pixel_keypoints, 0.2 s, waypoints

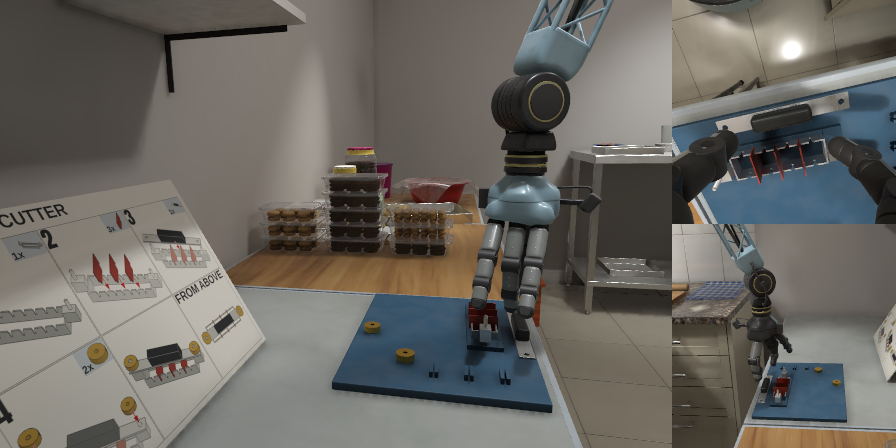R 283 98 751, 1 98 19, -50 17 -85, 84, tips 0 -55 176, 30 122 159, 0 52 178, -30 124 157. Camera 334, -2 -98 -19

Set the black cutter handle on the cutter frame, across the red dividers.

R687479499680577509686610490t500500500i500503497m500500500r500500500
